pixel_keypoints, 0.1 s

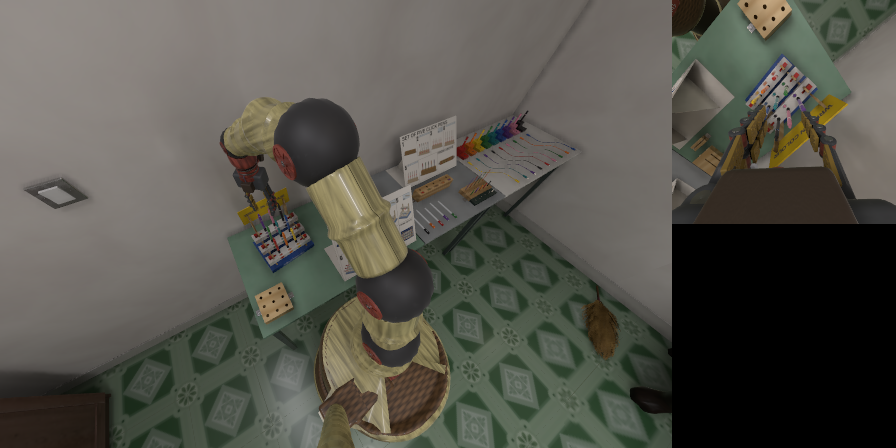R -269 -63 835, 0 57 82, -99 -10 7, 57. Camera 969, 0 -57 -82

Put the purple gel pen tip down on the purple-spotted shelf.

R433451529445484527435482524
